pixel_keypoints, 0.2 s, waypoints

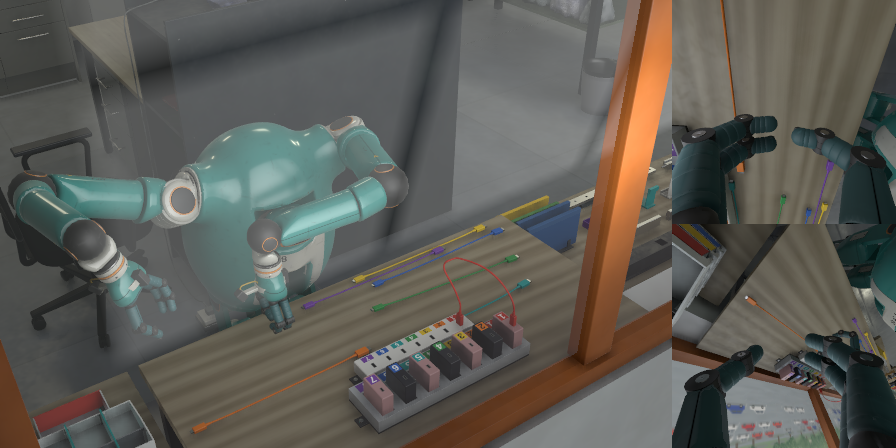R -338 183 1504, 43 66 61, 13 -72 68, 46, tips 0 -32 146, 12 31 146, -12 31 146. L -135 220 1719, 5 83 55, -53 -45 72, 14, tips 0 16 129, 12 -14 131, -12 -15 131. Base. Camera 1233, -4 -83 -55

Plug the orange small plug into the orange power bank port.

R289583500321662499330618501t500500500i500500500m500500500 L442604493444661494451673494t500500500i500500500m500500500 B500500500
